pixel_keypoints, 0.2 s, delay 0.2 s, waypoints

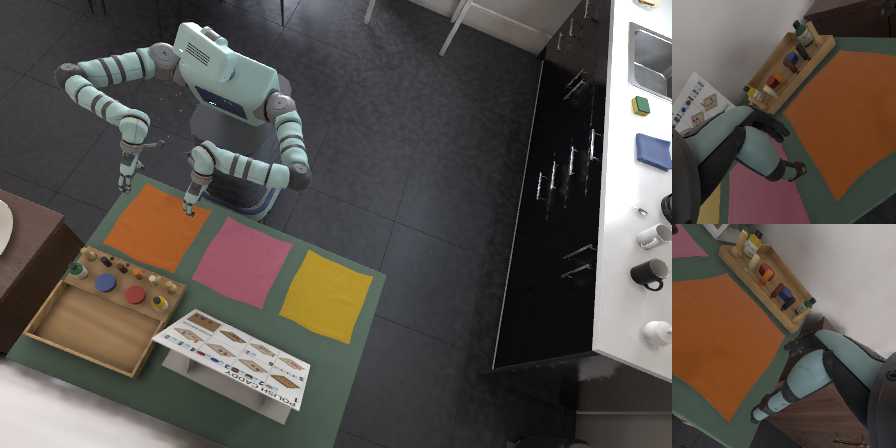R -671 -149 1377, -18 40 90, -35 82 -44, 81, tips 13 -10 103, 18 89 104, 3 90 105. L -473 -63 1379, -18 41 90, 35 -82 44, 42, tips 13 -12 104, 17 -67 105, 3 -67 106. Base. Camera 2214, 19 -41 -89

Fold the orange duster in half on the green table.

R293412525310423522294457522t500500500 L356453525363469521356487524t500500500i500501500m500501500 B500500501
